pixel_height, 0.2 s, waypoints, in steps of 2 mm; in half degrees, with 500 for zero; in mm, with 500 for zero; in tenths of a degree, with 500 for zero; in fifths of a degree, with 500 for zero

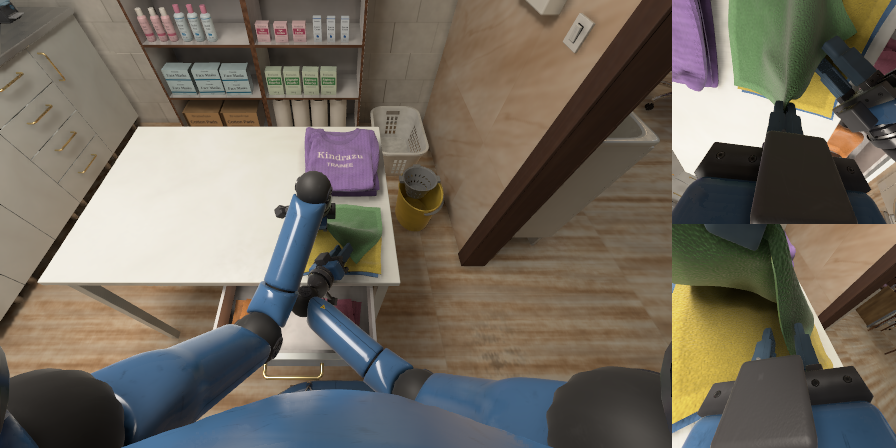R 22 750 430, 45 31 84, 77 -61 -19, 30. L -47 661 464, 0 96 27, 0 27 -96, 5. Base. Head 0 55. Camera 1598, 0 82 57, 100 0 0

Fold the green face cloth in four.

R344247422500500500500 L319223468500500500495 B500500500
